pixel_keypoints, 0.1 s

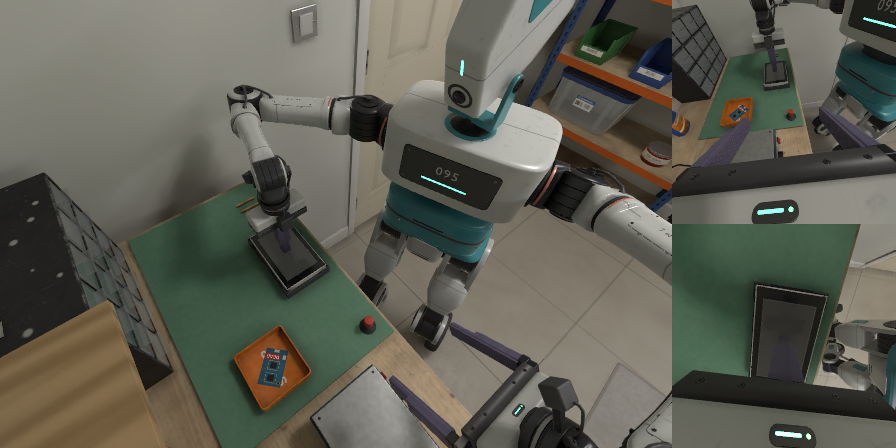R -133 59 846, 0 60 80, 79 -48 37, 0. L 150 215 524, -50 -17 85, 79 -49 36, 128. Base. Camera 1648, 0 -60 -80

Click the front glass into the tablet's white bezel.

R442489496445534497452528496 L658771499620657499557744500 B500500500
